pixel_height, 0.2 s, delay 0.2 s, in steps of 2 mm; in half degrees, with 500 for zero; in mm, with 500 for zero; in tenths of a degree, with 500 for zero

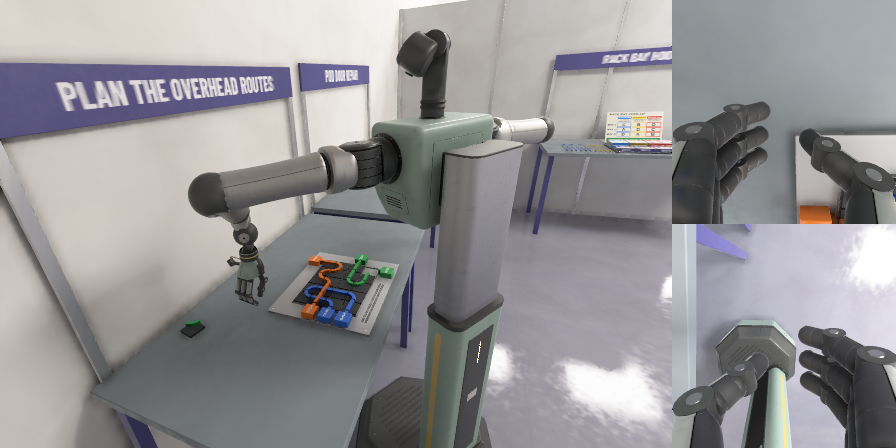R 507 587 1340, 5 100 -1, 99 -5 -9, 26, tips 0 -23 145, 23 21 146, 0 21 146, -23 21 146. L -316 661 902, -2 100 -5, 49 5 87, 26, tips 0 23 145, 23 -21 147, 0 -21 147, -23 -21 146. Base. Camera 1550, -2 41 91, 100 6 0

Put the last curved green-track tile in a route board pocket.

R455213482500500500501t500500500i500500500m500500500r500500500 L222303444499458501499t500500500i500500500m500500500r500500500 B500500500
